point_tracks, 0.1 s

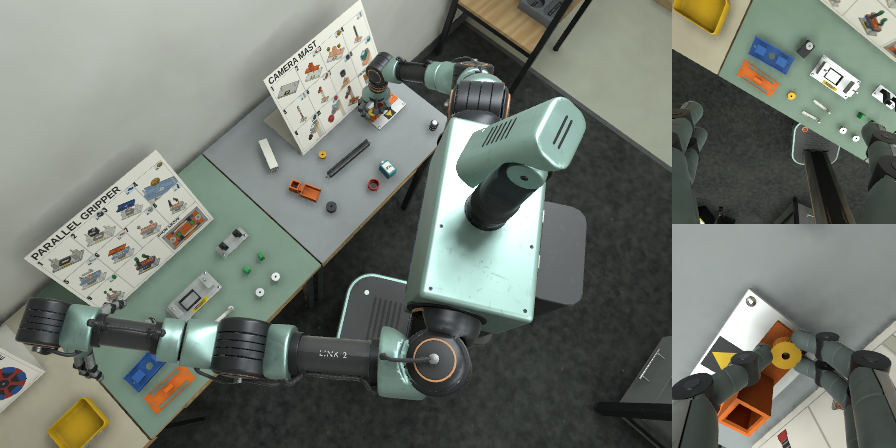R 124 -378 1625, -3 33 94, -100 -3 -3, 14, tips 0 -17 144, 12 14 146, -12 14 146. L -472 237 989, -3 34 94, 23 -91 33, 126, tips 0 75 145, 12 -74 147, -12 -74 147. Base. Camera 1434, 3 -33 -94
0: (375.6, 90.5, 1.512)
1: (376.6, 111.7, 1.625)
2: (366.6, 111.3, 1.625)
3: (0.000, -0.017, 0.144)
4: (0.012, 0.014, 0.146)
5: (-0.012, 0.014, 0.146)
10: (78.7, 330.6, 0.876)
11: (119.7, 303.5, 1.013)
12: (92.1, 373.9, 0.964)
13: (0.000, 0.075, 0.145)
14: (0.012, -0.074, 0.147)
15: (-0.012, -0.074, 0.147)
base: (0.000, 0.000, 0.000)

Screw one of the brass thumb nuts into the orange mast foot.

0: (375.3, 90.3, 1.512)
1: (374.3, 111.7, 1.625)
2: (368.4, 111.0, 1.625)
3: (0.000, 0.007, 0.132)
4: (0.012, -0.006, 0.137)
5: (-0.012, -0.005, 0.138)
10: (78.5, 330.6, 0.876)
11: (119.6, 303.5, 1.013)
12: (91.9, 373.9, 0.964)
